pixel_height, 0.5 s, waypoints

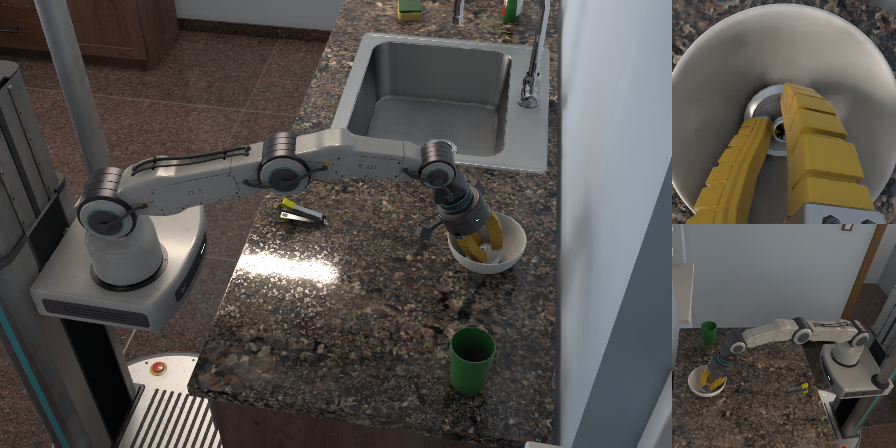R 267 1102 1072, 46 89 0, 44 -23 -87, 20. Camera 1132, -2 69 72, 100 2 0

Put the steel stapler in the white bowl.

R485250029500500501513
